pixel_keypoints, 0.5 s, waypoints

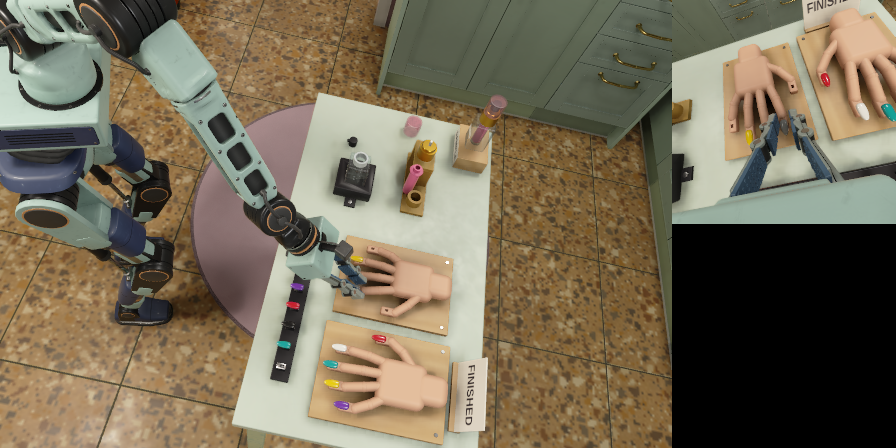R 38 120 1058, 52 50 69, -18 85 -49, 20. Camera 1021, 13 -47 -87

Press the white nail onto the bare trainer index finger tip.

R488543492521574492518598494
